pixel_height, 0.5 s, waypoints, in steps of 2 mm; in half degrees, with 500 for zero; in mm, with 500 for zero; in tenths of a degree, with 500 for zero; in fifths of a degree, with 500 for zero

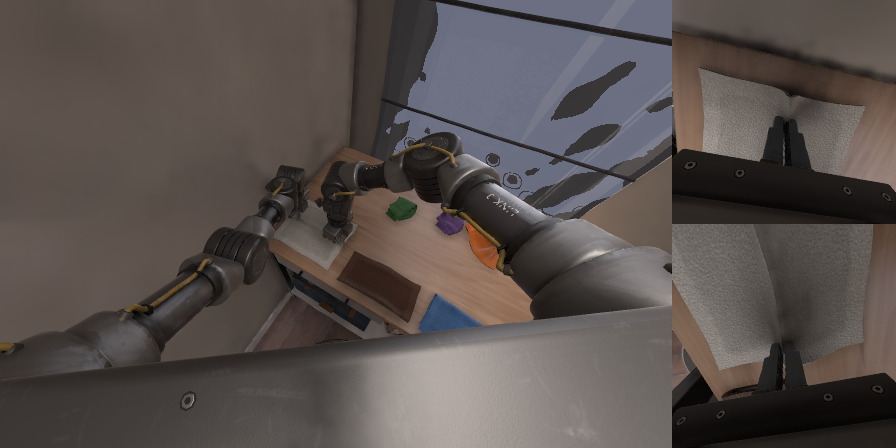R 7 733 409, 0 100 0, 54 0 84, 6. L -146 735 507, -6 100 4, 53 0 85, 4. Base. Head -6 57. Camera 1490, 0 84 54, 100 0 0

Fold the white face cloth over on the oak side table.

R340226409503500498501 L296203408502501498496 B500500500
